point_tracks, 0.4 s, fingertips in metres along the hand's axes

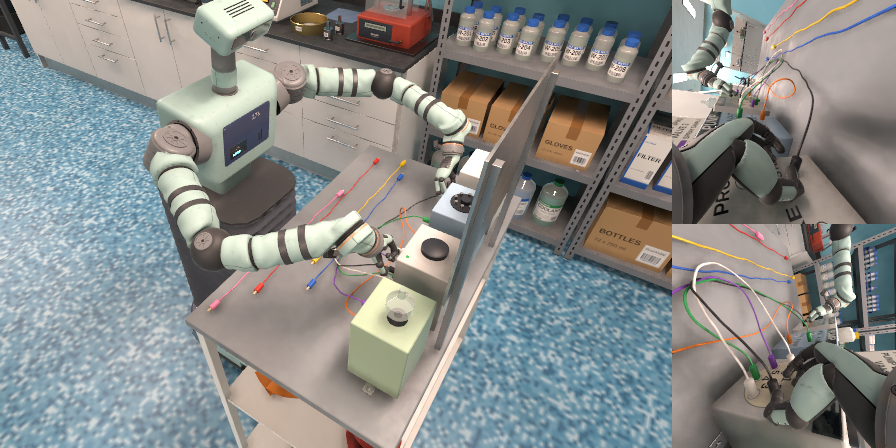R 128 99 998, 40 79 47, 44 -61 66, 12, tips 15 22 91, 14 57 92, 5 36 61. L 332 -84 1270, 35 86 38, 65 -51 57, 12, tips 15 -22 90, 14 -57 91, 6 -37 61. Base. Camera 864, 1 -73 -68
0: (372.1, 225.0, 0.942)
1: (388.1, 270.7, 0.988)
2: (393.0, 261.5, 1.009)
3 thumb: (0.015, 0.022, 0.091)
4 index: (0.014, 0.057, 0.092)
5 middle: (0.005, 0.036, 0.061)
10: (437.9, 157.0, 1.224)
11: (451.0, 191.9, 1.279)
12: (445.6, 197.1, 1.261)
13 thumb: (0.015, -0.022, 0.090)
14 index: (0.014, -0.057, 0.091)
15 middle: (0.006, -0.037, 0.061)
base: (0.000, 0.000, 0.000)

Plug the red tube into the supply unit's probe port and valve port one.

0: (356.8, 222.1, 0.932)
1: (370.5, 271.0, 0.972)
2: (378.5, 262.4, 0.991)
3 thumb: (0.014, 0.021, 0.091)
4 index: (0.014, 0.058, 0.092)
10: (428.3, 148.5, 1.211)
11: (442.7, 181.3, 1.276)
12: (439.4, 187.4, 1.255)
14 index: (0.015, -0.057, 0.091)
15 middle: (0.006, -0.037, 0.062)
